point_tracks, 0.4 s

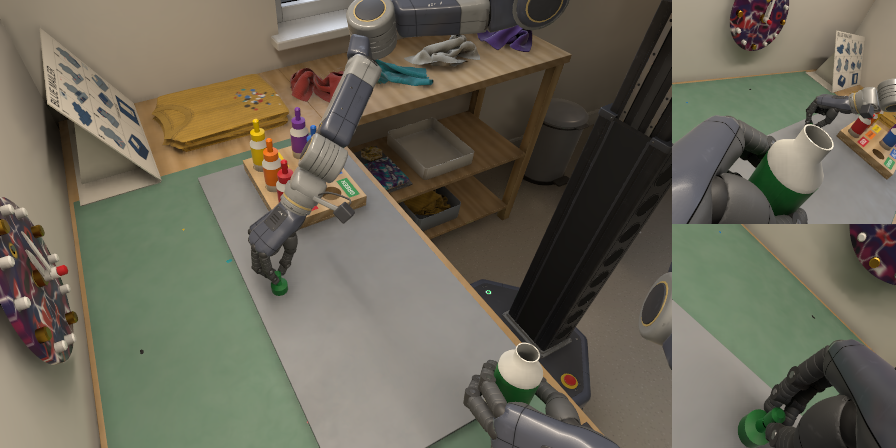R -112 92 856, -4 74 67, -80 38 -46, 2, tips 14 37 124, 25 56 127, 6 52 124, -10 43 56, -22 42 51. L 193 173 514, 4 -27 96, 100 1 -3, 19, tips 15 -28 124, 23 -60 125, 6 -64 125, -10 -43 56, -22 -41 51. Base. Camera 731, -1 -70 -71
0: (272.4, 224.7, 0.775)
1: (280.9, 268.9, 0.861)
2: (271.1, 273.8, 0.851)
3: (0.014, 0.037, 0.124)
4: (0.025, 0.056, 0.127)
5: (0.006, 0.052, 0.124)
6: (-0.010, 0.043, 0.056)
7: (-0.022, 0.042, 0.051)
10: (548.8, 455.9, 0.399)
11: (522.0, 375.6, 0.513)
12: (487.1, 374.8, 0.515)
13: (0.015, -0.028, 0.124)
14: (0.023, -0.060, 0.125)
15: (0.006, -0.064, 0.125)
16: (-0.010, -0.043, 0.056)
17: (-0.022, -0.041, 0.051)
base: (0.000, 0.000, 0.000)

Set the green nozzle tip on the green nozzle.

0: (272.8, 229.5, 0.783)
1: (281.1, 272.8, 0.869)
2: (272.1, 277.4, 0.860)
3: (0.020, 0.060, 0.115)
4: (0.020, 0.039, 0.119)
5: (0.006, 0.047, 0.122)
10: (547.7, 456.6, 0.398)
11: (514.5, 375.9, 0.513)
12: (492.9, 375.4, 0.514)
13: (0.017, -0.037, 0.122)
14: (0.023, -0.055, 0.124)
15: (0.006, -0.059, 0.123)
16: (-0.011, -0.043, 0.056)
17: (-0.021, -0.041, 0.051)
